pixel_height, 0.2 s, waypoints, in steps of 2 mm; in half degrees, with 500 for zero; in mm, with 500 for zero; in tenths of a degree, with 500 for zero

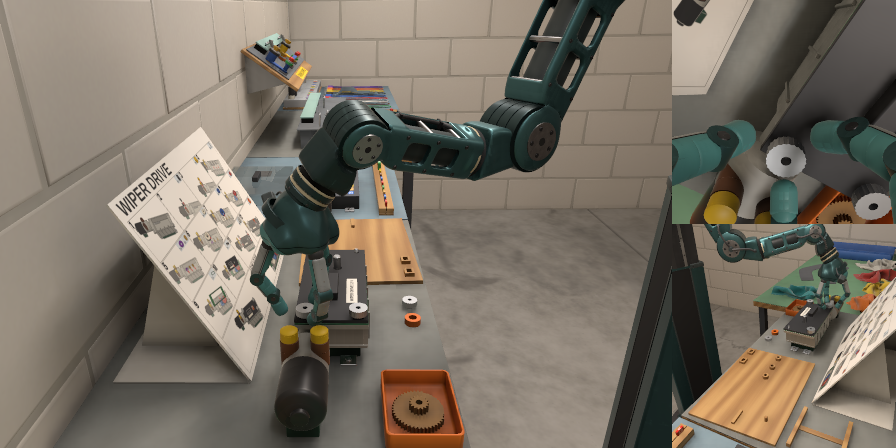R -50 373 600, 0 100 0, 100 0 1, 41, tips 0 -29 152, 24 14 152, -25 14 153. Base. Camera 1329, -1 39 92, 100 2 0

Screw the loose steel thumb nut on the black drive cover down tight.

R302304478500500500483t500509500i493496500m509495500 B500500500
